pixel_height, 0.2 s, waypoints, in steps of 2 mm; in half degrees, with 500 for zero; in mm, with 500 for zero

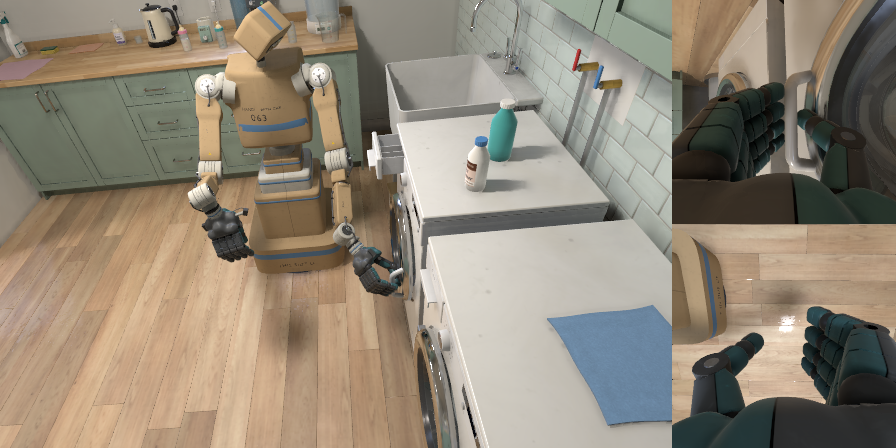R -475 1090 1162, 28 96 2, 2 1 -100, 60, tips 0 -44 181, 43 41 184, 14 41 184, -14 41 184, -43 41 184. L 86 1240 1042, 61 53 -59, 71 -2 71, 15, tips 0 31 181, 43 -10 183, 14 -10 183, -14 -10 183, -43 -10 183. Camera 1683, -6 66 75, 100 10 0

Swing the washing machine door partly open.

R240245296500500500501t500499500i500500500m500500500r500500500l500500500 L382285220500507501485t500477492i500507497m500507497r500507497l500507497
